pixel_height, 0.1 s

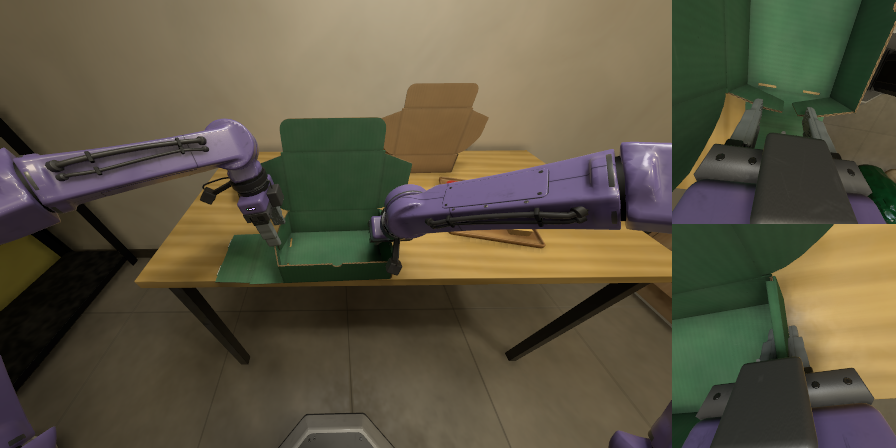R 119 429 403, -4 86 50, 100 0 7, 15. L -142 371 377, 18 98 2, 3 2 -100, 59. Base. Head -1 43. Camera 455, 0 68 73, 100 0 0

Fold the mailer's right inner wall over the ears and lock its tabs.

R380237028505500500499 L276232073498500500502
